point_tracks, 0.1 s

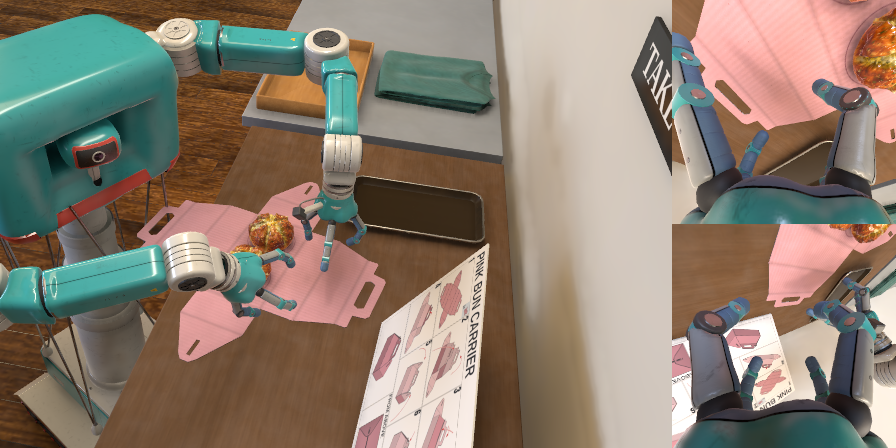R -109 108 1093, 48 25 84, 57 -81 -9, 89, tips 0 -54 124, 49 0 124, 0 49 124, -49 0 124. L -8 32 1300, -8 75 65, -98 -17 7, 69, tips 0 47 123, 96 0 108, 0 -35 117, -96 0 108. Base. Camera 975, 8 -75 -66
0: (228.2, 273.0, 0.992)
1: (254.0, 311.1, 1.098)
2: (289.8, 260.2, 1.088)
3: (0.000, -0.054, 0.124)
4: (0.049, 0.000, 0.124)
5: (0.000, 0.049, 0.124)
6: (-0.049, 0.000, 0.124)
10: (336.3, 192.4, 1.222)
11: (310.0, 234.7, 1.303)
12: (352.6, 242.2, 1.297)
13: (0.000, 0.047, 0.123)
14: (0.096, 0.000, 0.108)
15: (0.000, -0.035, 0.117)
16: (-0.096, 0.000, 0.108)
base: (0.000, 0.000, 0.000)

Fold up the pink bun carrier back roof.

0: (244.9, 275.9, 1.013)
1: (272.3, 310.3, 1.120)
2: (306.7, 258.7, 1.103)
3: (0.000, -0.053, 0.123)
4: (0.053, 0.000, 0.123)
5: (0.000, 0.053, 0.123)
6: (-0.053, 0.000, 0.123)
10: (353.0, 202.1, 1.210)
11: (330.5, 243.5, 1.294)
12: (364.3, 252.7, 1.281)
13: (0.000, 0.039, 0.119)
14: (0.096, 0.000, 0.109)
15: (0.000, -0.024, 0.111)
